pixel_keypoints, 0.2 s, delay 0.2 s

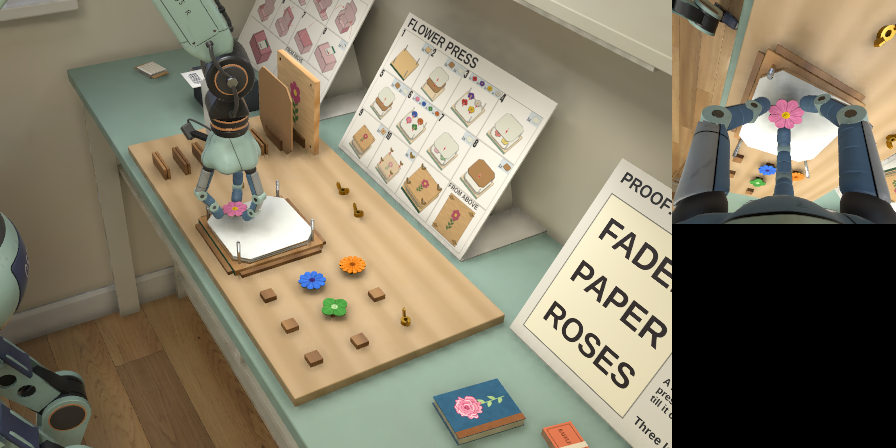R -171 -29 1320, -4 80 59, 89 -24 38, 39, tips 0 -26 147, 26 14 146, -24 14 147. Base. Camera 1632, 3 -81 -59

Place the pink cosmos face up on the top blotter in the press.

R395391506383488506413477505t500501500i498500500m501500500 B500500500
